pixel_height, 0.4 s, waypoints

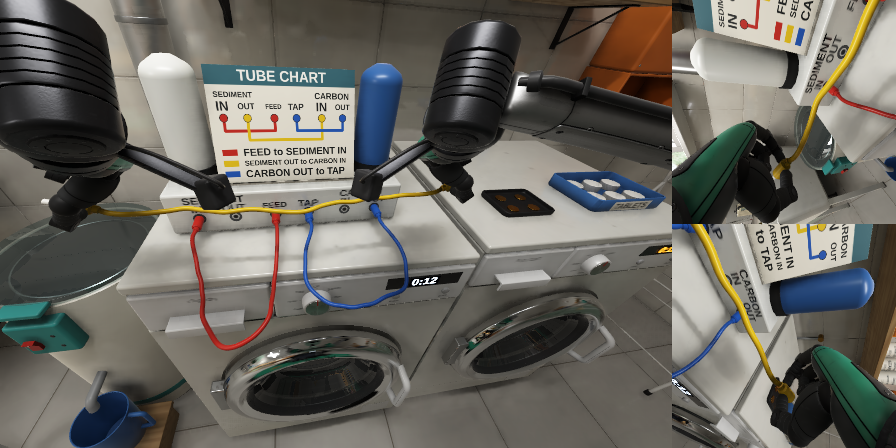R 190 186 334, 65 75 16, -20 -3 98, 4, tips 18 33 106, 19 58 108, 6 45 62, -10 43 56, -22 42 51. L -286 189 238, -65 75 -12, 20 2 -98, 3, tips 19 -33 106, 18 -58 108, 6 -45 63, -10 -43 55, -22 -42 51. Base. Camera 321, 4 62 78, 100 -6 0

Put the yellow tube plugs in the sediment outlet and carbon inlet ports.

R449197115500500487496t500504498i501495497m500499501r500499500l500500500 L086223113495500511497t500497498i501506497m500500500r500501500l501501500 B500500500
